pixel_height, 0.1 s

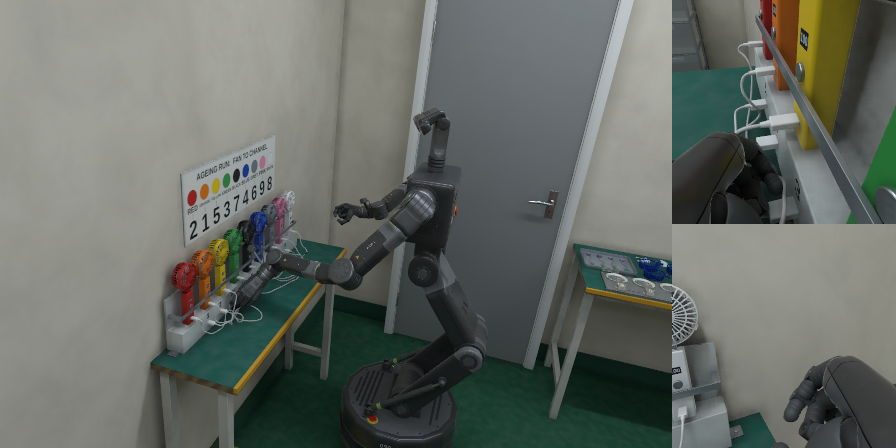R 57 862 2147, -74 67 -10, -42 -34 84, 9, tips 17 30 106, 18 64 108, 6 43 74, -10 40 66, -21 39 59. L -314 993 1588, -58 80 14, 25 2 97, 12, tips 17 -28 106, 18 -67 108, 6 -43 74, -10 -41 64, -22 -40 58. Base. Camera 1023, 3 38 92, 100 -7 0

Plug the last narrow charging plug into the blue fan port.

R334219160500500500499t500500500i500500500m499500500r500500500l501500499 L236300036501504500501t500500500i500500500m500500500r500500501l500500500 B500500500
